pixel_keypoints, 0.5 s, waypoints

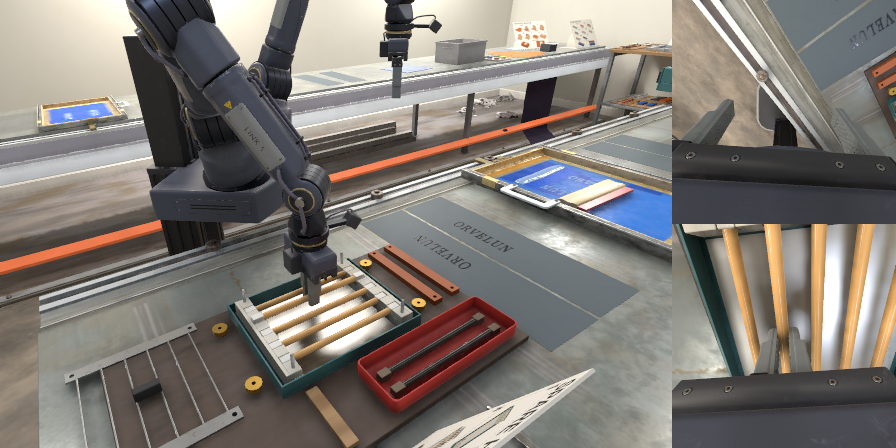R -47 136 790, 0 86 52, 55 43 -71, 10. L 156 -349 1075, 3 88 48, -13 48 -87, 110. Base. Camera 544, -3 -88 -48

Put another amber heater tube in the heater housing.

R472534507472607502477616511 L561221500559305500559290500 B500500501
